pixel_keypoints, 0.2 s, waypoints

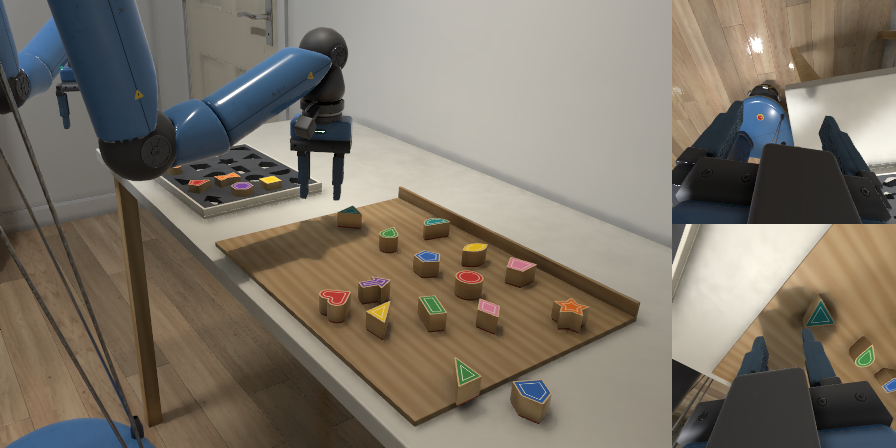R -25 -56 1081, -3 91 41, 100 6 -7, 43. L -551 -232 1468, -2 91 41, 97 -8 22, 94. Base. Camera 462, 2 -91 -41

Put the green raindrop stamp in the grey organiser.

R516353468495458472534464465 L249265499283344499230347500 B500500500
